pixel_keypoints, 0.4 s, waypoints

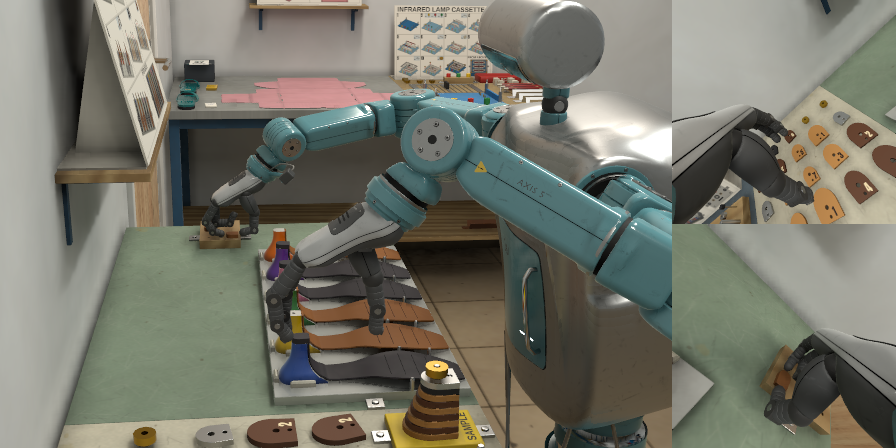R -206 28 1732, -2 95 32, -99 2 -11, 16, tips 17 25 106, 17 68 108, 6 43 74. L -5 105 918, -2 95 32, 99 -2 12, 80, tips 15 1 125, 24 -94 125, 7 -94 125. Base. Camera 602, 2 -95 -32

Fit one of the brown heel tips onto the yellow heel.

R395434501404521501389522501t501504500i501496499m500500500 L496486500542645500445651500t500500500i500500500m500500500 B500500500
